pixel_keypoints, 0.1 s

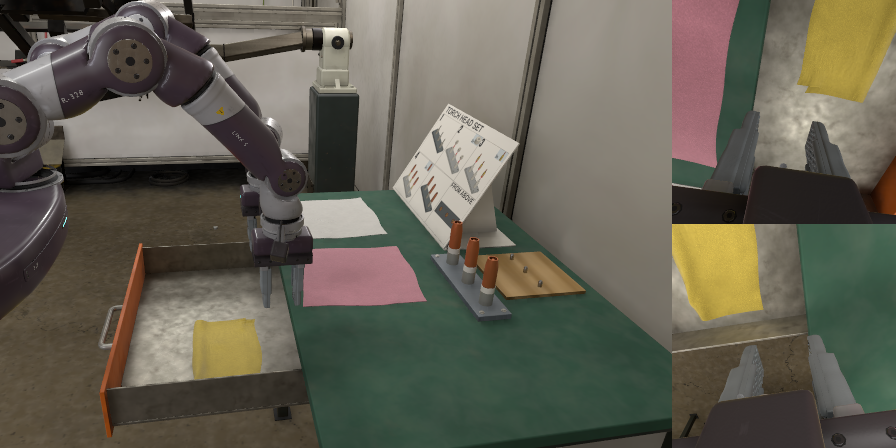R -94 125 941, -5 91 41, 97 -5 23, 41. L -143 40 1122, -4 91 42, -97 6 -23, 42. Base. Camera 1414, 4 -91 -41

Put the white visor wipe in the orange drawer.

R446513499 L429446499 B502504500
